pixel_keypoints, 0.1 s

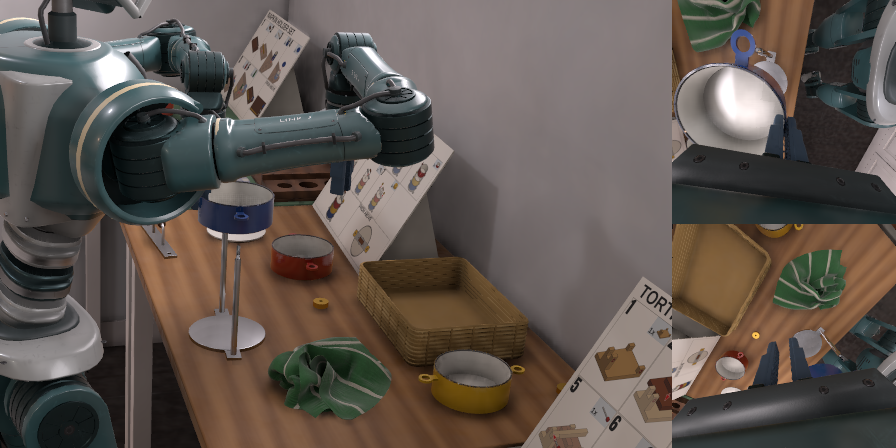R 8 -62 1671, -8 93 36, -41 30 -86, 16. L -216 -36 1687, -8 93 35, -97 0 -23, 4. Base. Camera 1668, 8 -93 -35

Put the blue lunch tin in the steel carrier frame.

L365366502357474502369474502
